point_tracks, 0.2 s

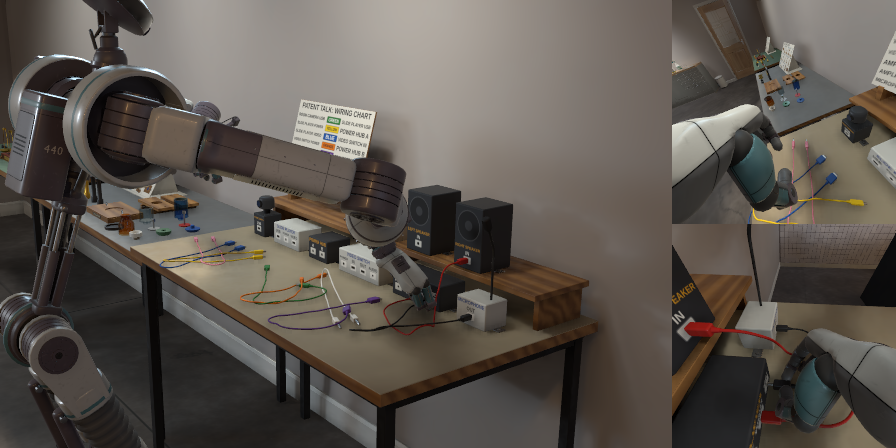R 223 208 2135, 33 75 57, 40 44 -81, 0, tips 23 42 133, 28 70 137, 9 56 78. L -382 -127 2550, 20 90 39, 59 21 -78, 20, tips 24 -30 134, 25 -87 135, 8 -54 93. Base. Camera 1571, 0 -97 -26
0: (409.1, 270.9, 2.066)
1: (420.5, 302.5, 2.143)
2: (424.3, 306.6, 2.127)
3: (0.023, 0.042, 0.133)
4: (0.028, 0.070, 0.137)
5: (0.009, 0.056, 0.078)
10: (199.5, 144.6, 2.503)
11: (213.0, 182.5, 2.534)
12: (206.8, 180.3, 2.565)
13: (0.024, -0.030, 0.134)
14: (0.025, -0.087, 0.135)
15: (0.008, -0.054, 0.093)
base: (0.000, 0.000, 0.000)

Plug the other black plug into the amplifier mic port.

0: (411.7, 270.2, 2.072)
1: (423.0, 301.8, 2.148)
2: (426.8, 305.8, 2.132)
3: (0.028, 0.071, 0.116)
4: (0.033, 0.041, 0.116)
10: (199.7, 144.7, 2.503)
11: (213.1, 182.6, 2.534)
12: (207.0, 180.4, 2.566)
15: (0.008, -0.055, 0.093)
